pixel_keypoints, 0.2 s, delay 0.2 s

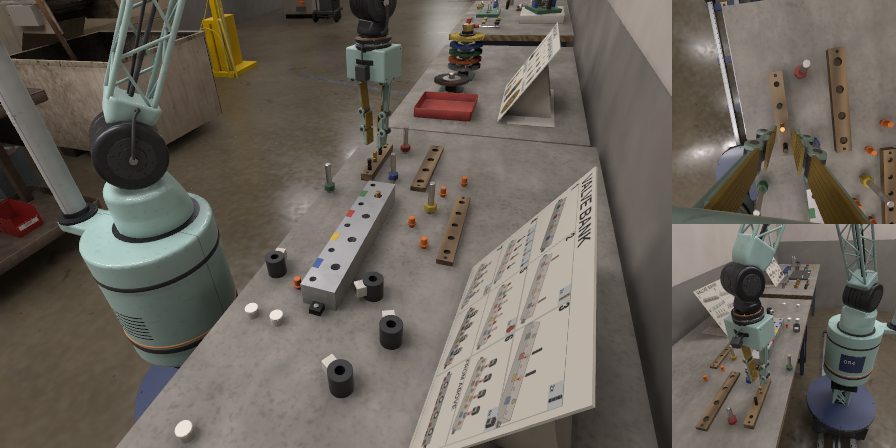R 110 -247 1143, 7 82 57, 78 31 -54, 31. Base. Camera 582, -7 -81 -59

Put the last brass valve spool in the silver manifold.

R537311507530370508545376509 B500500500
